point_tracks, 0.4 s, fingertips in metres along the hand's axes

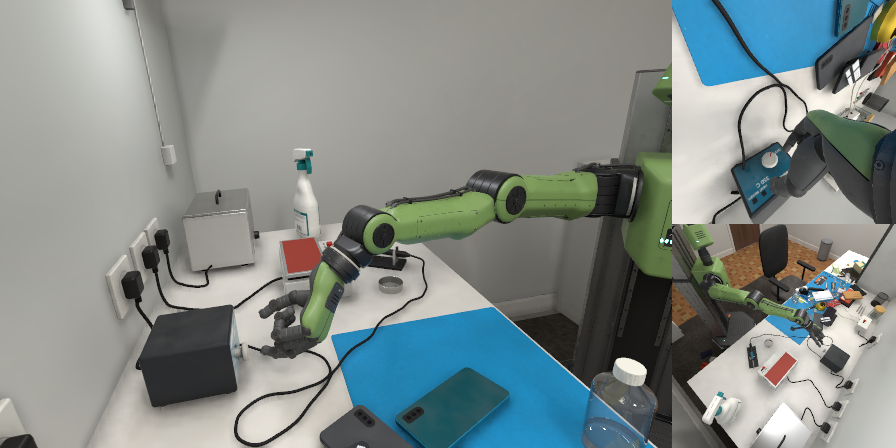R -105 165 570, -91 33 23, 15 81 -57, 26, tips 15 18 124, 15 76 125, 6 43 74, -10 40 66. Camera 411, -6 -94 -33
0: (338.3, 307.9, 0.542)
1: (266.7, 315.4, 0.583)
2: (268.0, 344.4, 0.557)
3 thumb: (0.015, 0.018, 0.124)
4 index: (0.015, 0.076, 0.125)
5 middle: (0.006, 0.043, 0.074)
6 ring: (-0.010, 0.040, 0.066)

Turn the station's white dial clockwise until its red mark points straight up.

0: (339.6, 322.3, 0.550)
1: (268.8, 328.7, 0.591)
2: (270.2, 357.9, 0.565)
4 index: (0.015, 0.075, 0.125)
5 middle: (0.006, 0.044, 0.074)
6 ring: (-0.010, 0.040, 0.065)
